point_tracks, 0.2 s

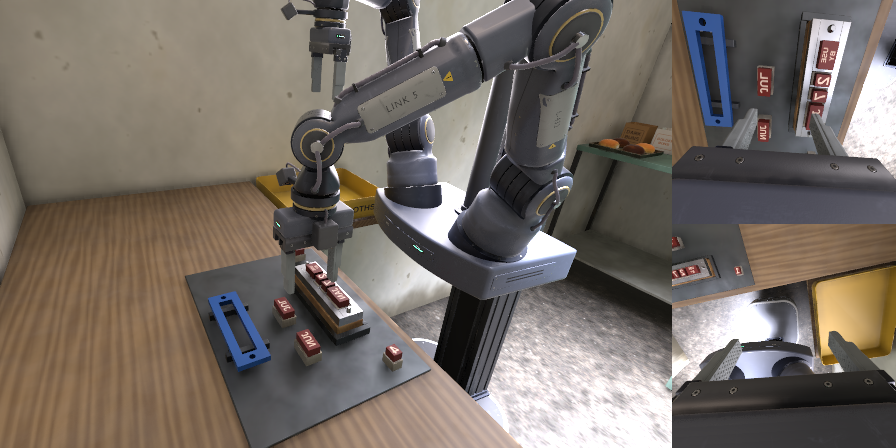R -22 -294 817, -7 90 44, -41 -42 81, 110. L -39 87 593, -7 90 44, 86 -17 48, 66. Camera 1295, 7 -90 -43
0: (328.6, 27.5, 0.765)
1: (337.4, 93.3, 0.765)
2: (314.4, 85.4, 0.870)
10: (313.6, 208.6, 0.541)
11: (333.5, 271.3, 0.614)
12: (285.4, 284.0, 0.573)

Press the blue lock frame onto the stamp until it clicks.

10: (272.4, 219.3, 0.529)
11: (297.5, 282.1, 0.601)
12: (245.6, 295.8, 0.560)
